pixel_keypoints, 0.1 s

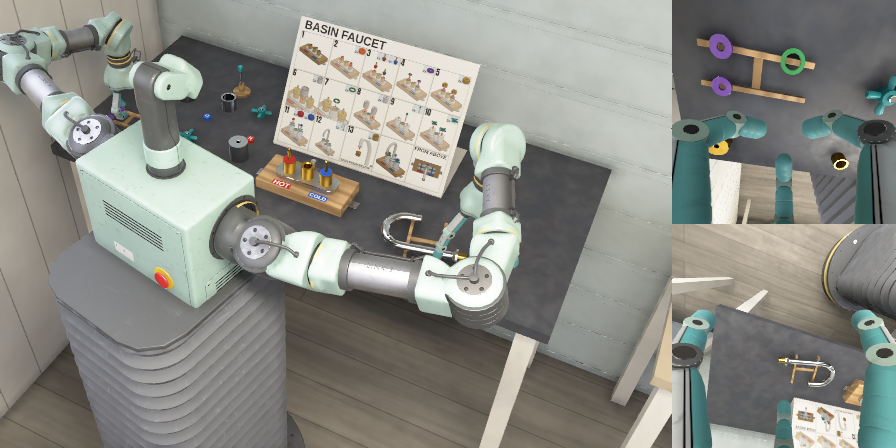R 270 34 1532, -3 71 71, -80 -45 41, 142, tips 0 -82 147, 71 41 147, -71 41 147. L -546 -299 2093, -3 71 70, 96 -17 21, 40, tips 0 28 133, 24 -14 133, -24 -14 133. Base. Camera 2205, 3 -71 -71

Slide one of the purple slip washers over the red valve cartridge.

R648457500t500500500 L264268513284323511259325514t500500500i500500500m500500500 B500500500
